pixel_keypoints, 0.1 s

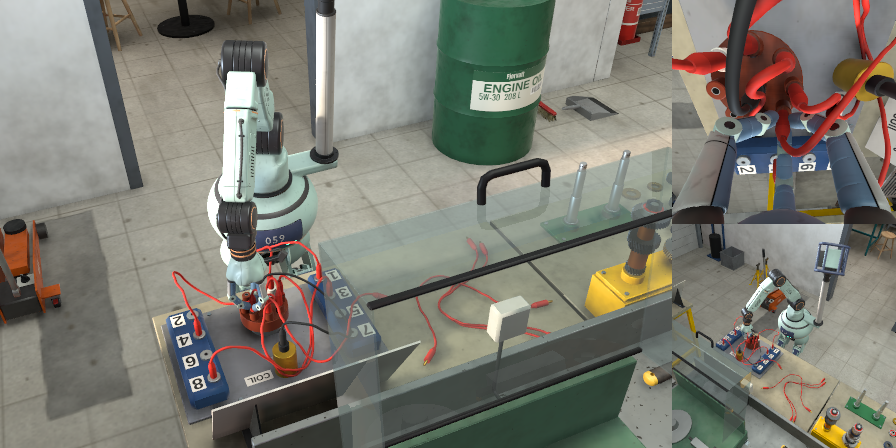R -202 192 1666, 5 82 57, -14 57 -81, 9, tips 0 -15 146, 10 7 145, -8 6 143. Base. Camera 1280, -3 -80 -60

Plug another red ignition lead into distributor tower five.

R410566506417620504415629508t500517492i482488489m514491491 B500500500
